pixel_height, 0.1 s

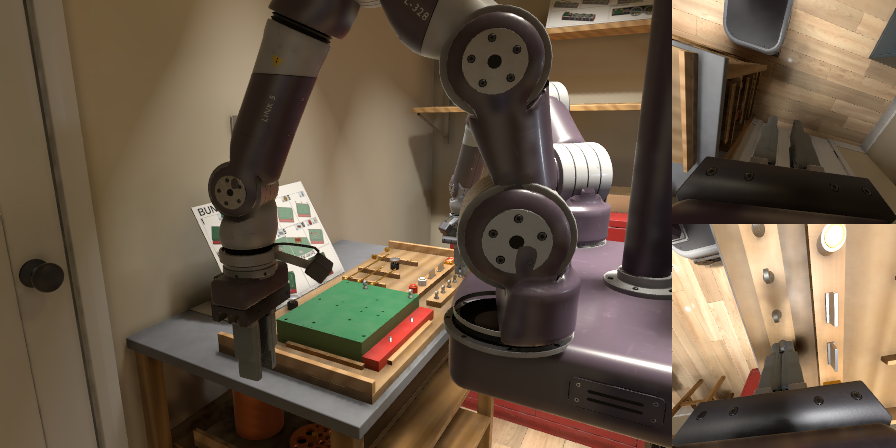R 323 442 1239, 0 100 0, -84 0 54, 5. L -106 315 554, 0 100 0, -44 0 -90, 20. Base. Camera 494, -1 24 97, 100 3 0

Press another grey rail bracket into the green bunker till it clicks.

R460265059500500500495 L257362179 B500500500
